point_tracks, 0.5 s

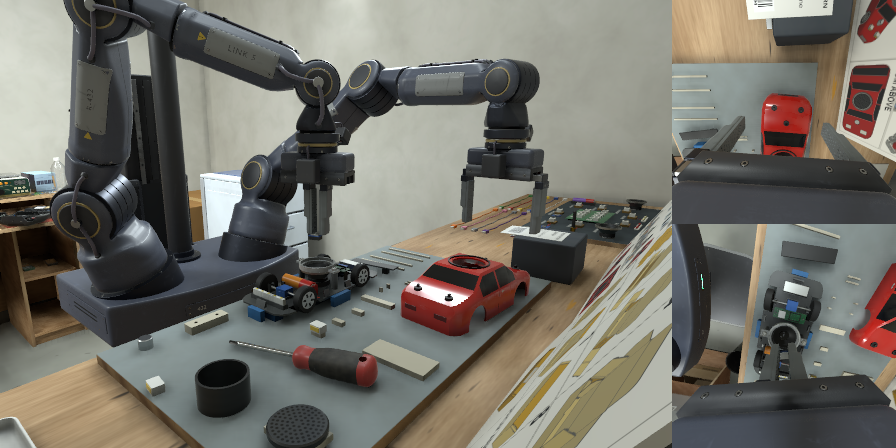R -30 4 715, 0 97 23, 93 9 -37, 12. L 278 -6 736, 1 97 23, 68 16 -71, 110. Base. Camera 298, -1 -97 -23
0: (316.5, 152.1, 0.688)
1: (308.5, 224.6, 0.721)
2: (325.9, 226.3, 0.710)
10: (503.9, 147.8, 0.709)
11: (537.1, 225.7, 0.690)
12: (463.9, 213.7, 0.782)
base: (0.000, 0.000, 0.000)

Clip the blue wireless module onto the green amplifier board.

0: (341.1, 168.2, 0.721)
1: (336.5, 236.7, 0.755)
2: (345.4, 238.7, 0.742)
10: (504.0, 147.9, 0.709)
11: (537.1, 225.7, 0.690)
12: (464.0, 213.7, 0.783)
